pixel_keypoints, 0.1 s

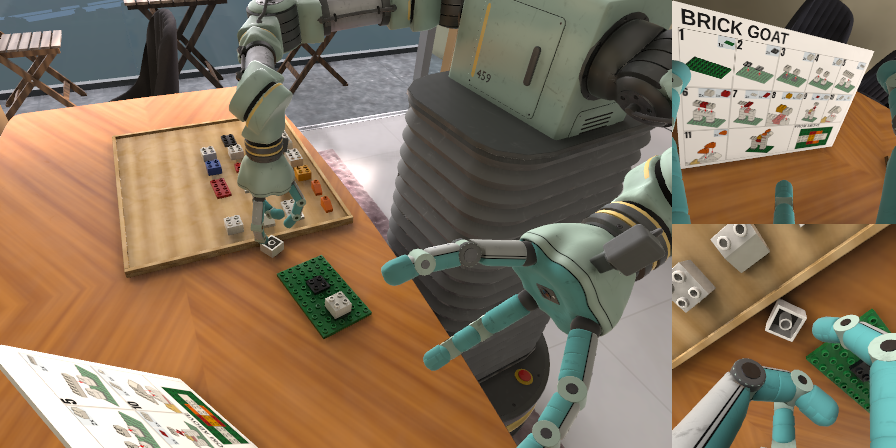R -120 0 817, -4 76 65, 75 45 -48, 48, tips 0 28 101, 29 17 147, -30 17 147. L 88 102 343, -84 53 -8, -50 -83 -23, 142, tips 0 82 147, 71 -41 147, -71 -41 147. Base. Camera 1345, 4 -76 -65

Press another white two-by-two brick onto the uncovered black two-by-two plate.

R431418496422485497445511503t500498500i500500500m500500500 L738570500 B500500500
